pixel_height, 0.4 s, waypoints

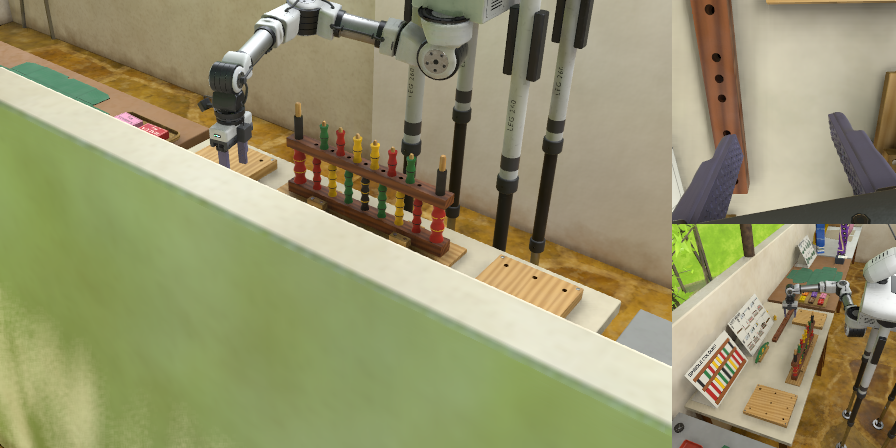R -239 983 1675, 1 100 0, 44 -1 90, 64. Base. Camera 1139, 0 57 82, 100 0 0

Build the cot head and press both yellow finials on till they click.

R195203061500524501500 B500500500
